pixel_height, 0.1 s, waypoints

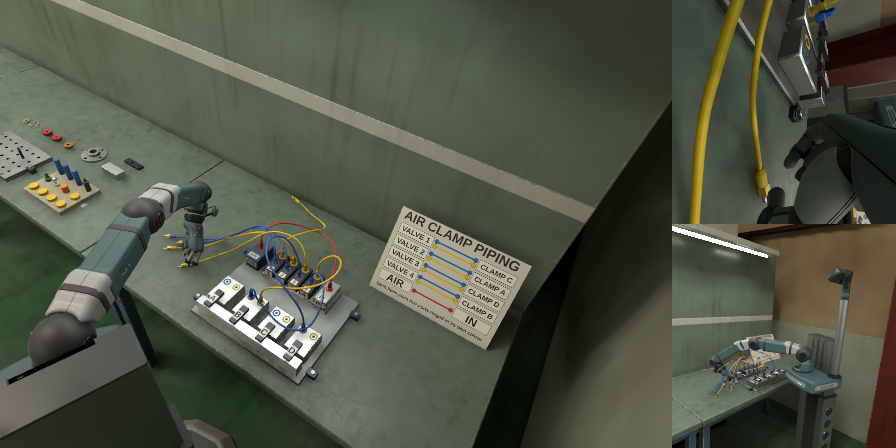R -407 1124 934, -47 85 -23, 44 0 -90, 15, tips 18 26 106, 17 68 108, 7 44 74. Base. Camera 1156, 6 70 72, 100 -9 0

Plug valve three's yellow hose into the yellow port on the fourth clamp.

R186265008500500500499t500500500i500500500m500500500 B500500500
